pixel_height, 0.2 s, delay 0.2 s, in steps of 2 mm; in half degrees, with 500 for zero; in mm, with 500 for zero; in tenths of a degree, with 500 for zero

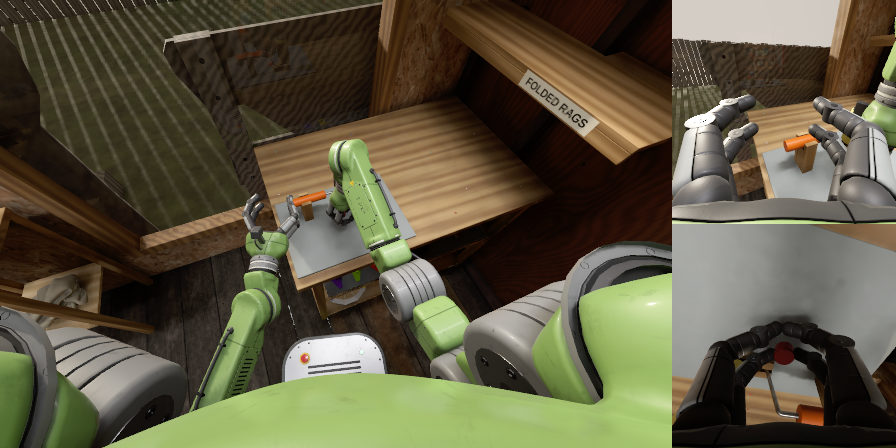R 29 671 409, 0 100 1, -81 0 -58, 0, tips 19 -8 142, 18 6 141, -18 17 146, -18 -17 146. L -153 521 354, 2 0 100, 100 0 -2, 63, tips 18 40 147, 18 -40 147, -18 -40 147, -18 40 147. Base. Camera 1512, 0 87 49, 100 0 0

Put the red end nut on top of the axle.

R345200458499462499500t500503499i500496498m500481492r500520492 L278203493500500500501t500500500i500499500m500500500r500500500 B500500500
